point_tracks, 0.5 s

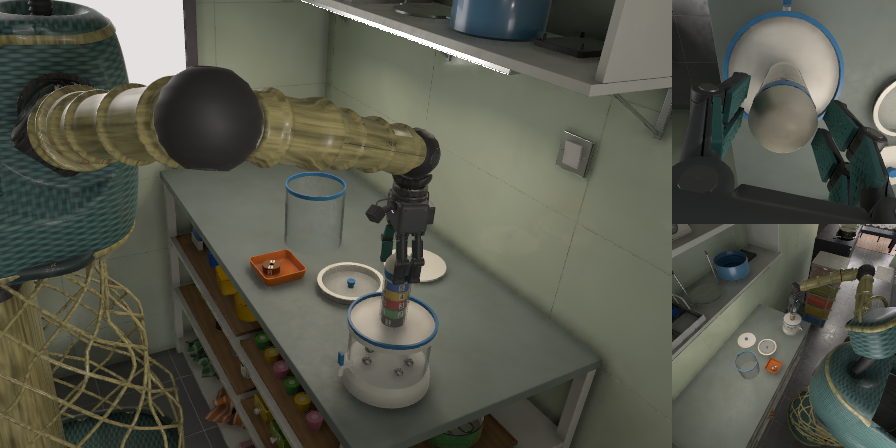R 123 79 1158, -6 88 47, -21 -47 86, 70. Base. Camera 884, 7 -88 -47
0: (406.3, 208.2, 1.102)
1: (406.2, 276.7, 1.120)
2: (392.0, 252.1, 1.196)
base: (0.000, 0.000, 0.000)

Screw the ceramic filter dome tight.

0: (406.3, 208.6, 1.102)
1: (404.5, 273.3, 1.131)
2: (393.5, 255.8, 1.186)
